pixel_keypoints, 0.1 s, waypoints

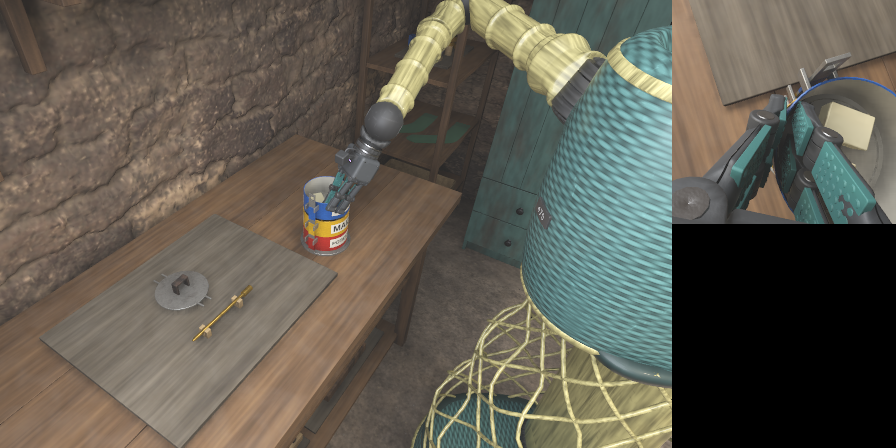R -1 -49 1110, -47 79 39, -40 -59 71, 9. Base. Camera 824, 4 -77 -63

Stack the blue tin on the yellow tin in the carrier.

R523410502500474505497468500 B501500500
